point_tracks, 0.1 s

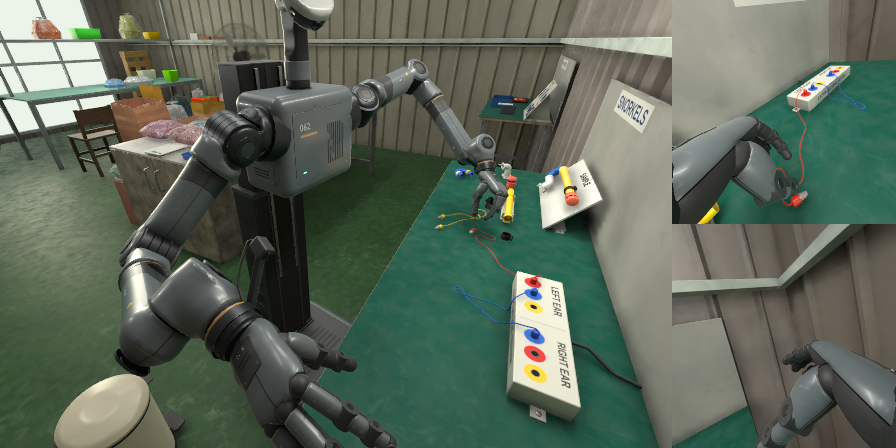R 23 180 317, 86 46 24, 16 20 -97, 96, tips 17 -13 122, 29 106 123, 6 107 125, -18 107 121. L 465 -33 988, -29 92 28, -57 -40 72, 13, tips 17 -26 124, 25 -67 125, 6 -44 75, -13 -40 66. Base. Camera 559, 0 -86 -51
0: (249.0, 357.0, 0.289)
1: (346.3, 363.0, 0.373)
2: (373.0, 451.1, 0.261)
3: (0.017, -0.013, 0.122)
4: (0.029, 0.106, 0.123)
5: (0.006, 0.107, 0.125)
6: (-0.018, 0.107, 0.121)
10: (497.6, 176.7, 0.955)
11: (476.4, 210.8, 1.000)
12: (486.0, 214.8, 0.977)
13: (0.017, -0.026, 0.124)
14: (0.025, -0.067, 0.125)
15: (0.006, -0.044, 0.075)
16: (-0.013, -0.040, 0.066)
base: (0.000, 0.000, 0.000)

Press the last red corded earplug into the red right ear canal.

0: (249.0, 357.3, 0.289)
1: (346.3, 363.3, 0.373)
2: (373.0, 451.5, 0.261)
10: (494.8, 177.4, 0.983)
11: (473.0, 210.3, 1.020)
12: (482.8, 214.3, 0.999)
13: (0.017, -0.025, 0.124)
15: (0.006, -0.044, 0.074)
